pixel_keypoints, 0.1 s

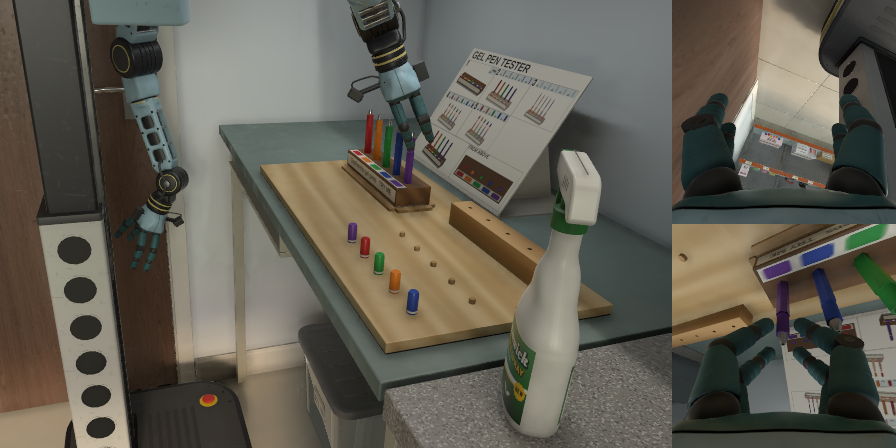R 149 -161 1048, 38 85 37, 0 -40 92, 20, tips 19 -18 131, 19 18 131, -19 18 131, -19 -18 131. L -530 68 1493, -54 80 25, 54 57 -62, 112, tips 19 66 131, 19 -66 131, -19 -66 131, -19 66 131. Base. Camera 1323, 5 -92 -40

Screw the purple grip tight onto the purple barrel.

R564278479585369512573362501t500499500i500500500r500500500 L318482500r500500500 B500500500
